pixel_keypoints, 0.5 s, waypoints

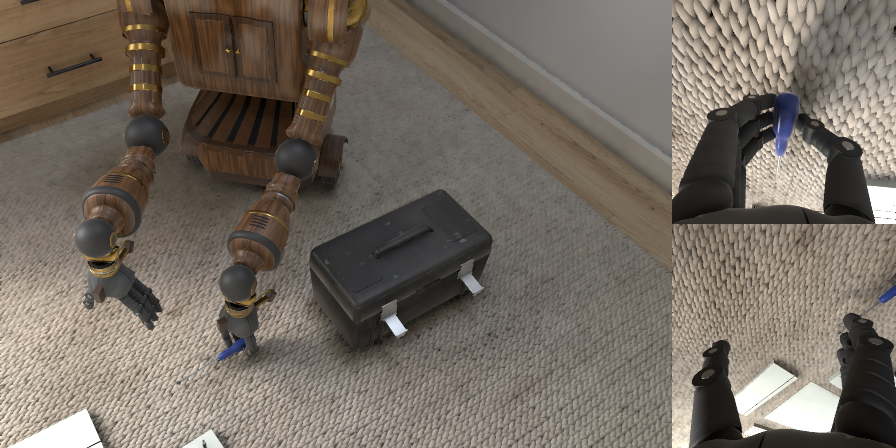R -463 184 1498, -2 67 74, 98 16 -12, 126, tips 0 -75 145, 23 74 147, 0 74 147, -23 74 147. L -217 273 1595, -7 65 75, 60 63 -49, 21, tips 0 21 145, 23 -16 147, 0 -17 147, -23 -14 147. Camera 1416, 1 -67 -74

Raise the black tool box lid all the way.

R273574500254617500317634500 L404640511408689512403677508t500483494i500509497m500511496r500510496
